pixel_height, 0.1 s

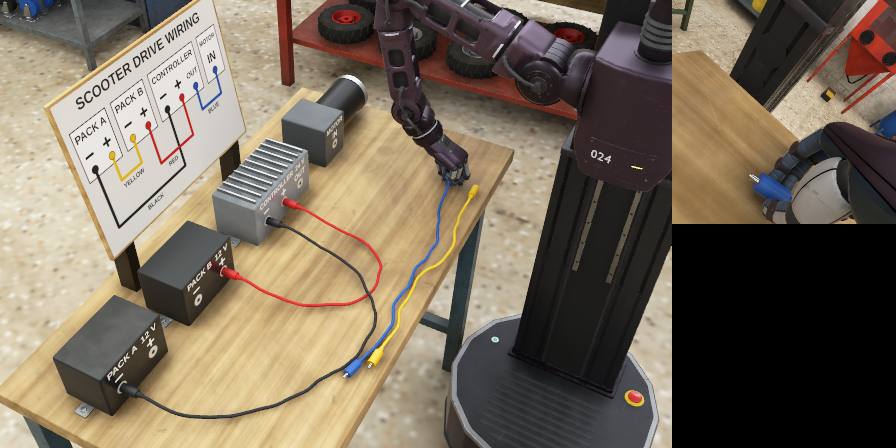R 242 1059 1281, 3 100 6, 92 0 -40, 12, tips 12 27 104, 20 51 105, 6 53 105, -8 33 54, -18 33 49. Base. Camera 1072, 0 68 73, 100 0 0

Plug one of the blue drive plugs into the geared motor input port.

R449174015500500500488t501510497i499493498m499494498r500500499l501501498 B500500500
